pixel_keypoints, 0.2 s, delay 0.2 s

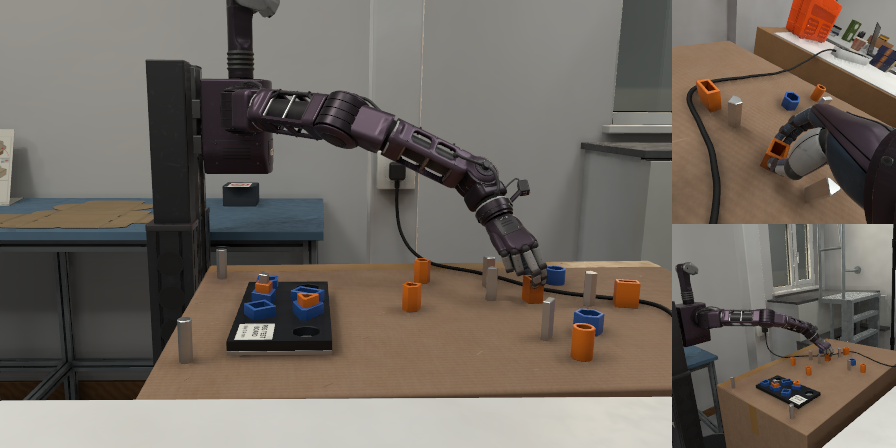R 336 92 1019, 34 92 22, 13 18 -97, 22, tips 13 21 104, 20 55 106, 6 55 105, -9 34 53, -18 33 48. Base. Camera 321, 1 -98 -19

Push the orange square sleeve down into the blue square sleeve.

R676446489690541486698546501t501513497i499493498m499494498r500500497l500500498 B500500500
